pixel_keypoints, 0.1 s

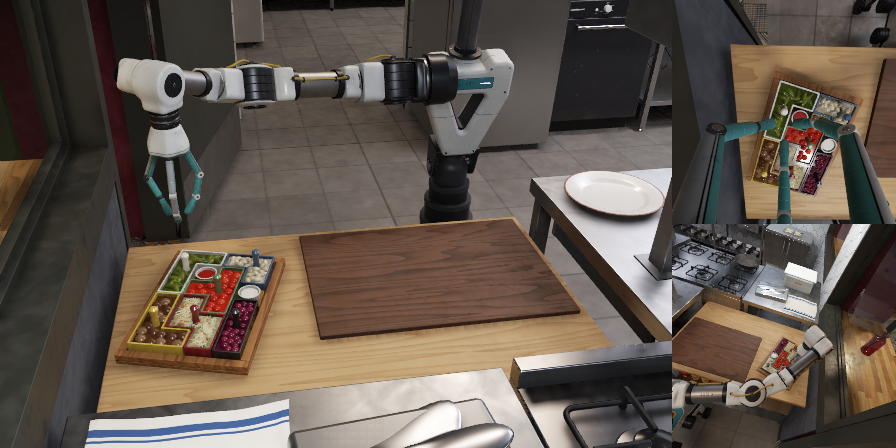R -339 -24 1453, 0 86 51, 94 17 -30, 30, tips 0 -21 199, 18 11 199, -19 11 199. Base. Camera 1683, 0 -86 -51

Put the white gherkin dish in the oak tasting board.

done
